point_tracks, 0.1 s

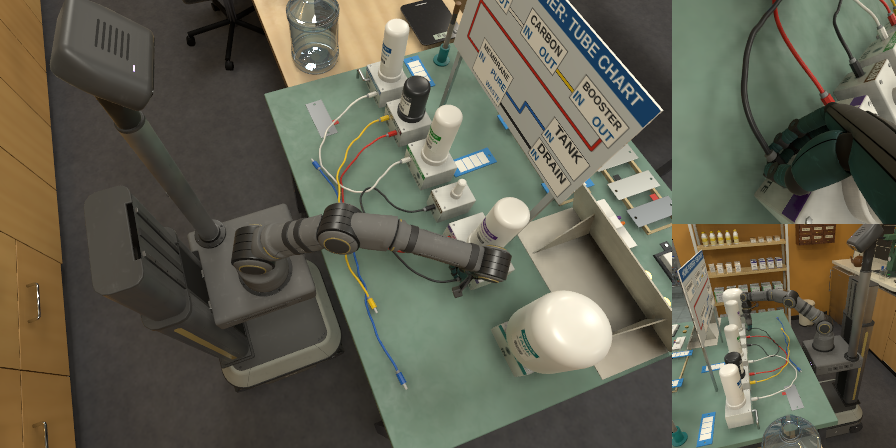R 316 137 1033, 25 64 72, -32 -65 69, 7, tips 14 31 104, 21 50 106, 6 52 105. Base. Camera 1043, 0 -41 -91
0: (458.9, 248.9, 0.946)
1: (463.1, 281.4, 1.024)
2: (457.4, 273.3, 1.043)
3: (0.014, 0.031, 0.104)
4: (0.021, 0.050, 0.106)
5: (0.006, 0.052, 0.105)
base: (0.000, 0.000, 0.000)

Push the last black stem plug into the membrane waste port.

0: (460.2, 248.7, 0.946)
1: (463.8, 280.1, 1.026)
2: (459.6, 274.2, 1.040)
3: (0.017, 0.061, 0.087)
4: (0.016, 0.031, 0.097)
5: (0.005, 0.036, 0.097)
